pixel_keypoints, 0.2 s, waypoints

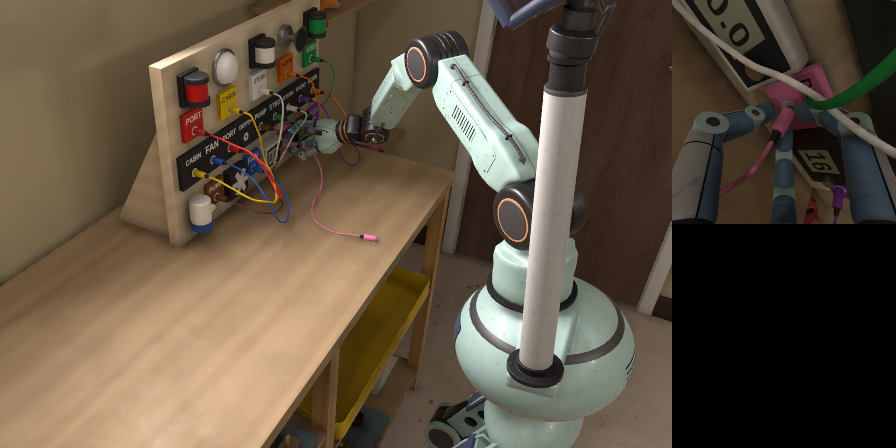R -113 -217 1758, -85 12 52, 18 -86 49, 21, tips 0 -19 146, 18 10 147, -14 8 147. Base. Camera 877, 4 -83 -56

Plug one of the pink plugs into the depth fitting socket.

R495366500456386501459372499t500504500i495497500m501500499 B500500500
